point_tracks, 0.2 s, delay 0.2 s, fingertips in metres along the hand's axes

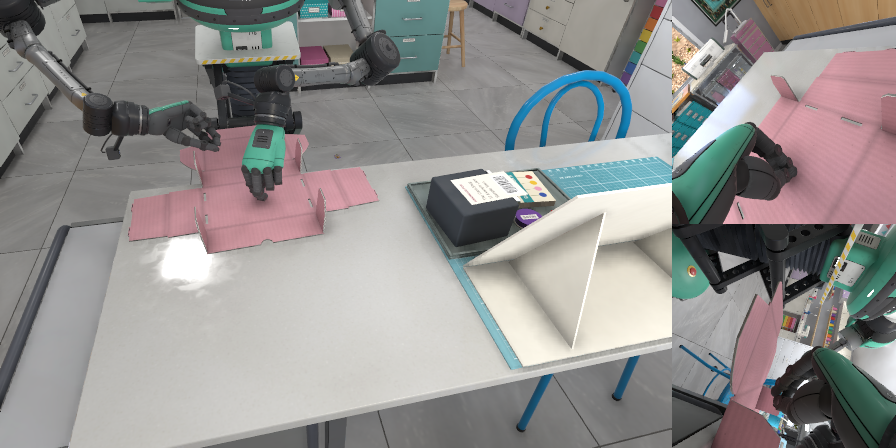R -265 -171 923, 86 50 12, 28 -65 71, 0, tips 15 41 124, 24 50 125, 6 50 125, -10 41 61, -21 40 55. L -153 -61 861, -2 76 65, 17 -64 75, 0, tips 14 -46 122, 22 -44 123, 6 -47 123, -10 -43 56, -22 -42 51. Base. Camera 1284, 2 -76 -65
0: (161.8, 114.8, 0.908)
1: (210.0, 146.5, 0.916)
2: (214.5, 141.7, 0.930)
3 thumb: (0.015, 0.041, 0.124)
4 index: (0.024, 0.050, 0.125)
5 middle: (0.006, 0.050, 0.125)
6 ring: (-0.010, 0.041, 0.061)
7 little: (-0.021, 0.040, 0.055)
10: (252.7, 140.1, 0.782)
11: (260.4, 189.8, 0.868)
12: (257.4, 195.7, 0.853)
13 thumb: (0.014, -0.046, 0.122)
14 index: (0.022, -0.044, 0.123)
15 middle: (0.006, -0.047, 0.123)
16 ring: (-0.010, -0.043, 0.056)
17 little: (-0.022, -0.042, 0.051)
base: (0.000, 0.000, 0.000)

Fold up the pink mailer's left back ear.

0: (163.0, 113.8, 0.907)
1: (209.7, 147.3, 0.912)
2: (214.7, 142.1, 0.925)
3 thumb: (0.016, 0.045, 0.122)
4 index: (0.023, 0.048, 0.124)
5 middle: (0.007, 0.049, 0.124)
6 ring: (-0.010, 0.041, 0.060)
10: (253.2, 142.6, 0.783)
11: (261.3, 191.5, 0.870)
12: (258.3, 197.5, 0.855)
13 thumb: (0.021, -0.081, 0.100)
14 index: (0.018, -0.030, 0.115)
15 middle: (0.004, -0.031, 0.113)
16 ring: (-0.010, -0.044, 0.055)
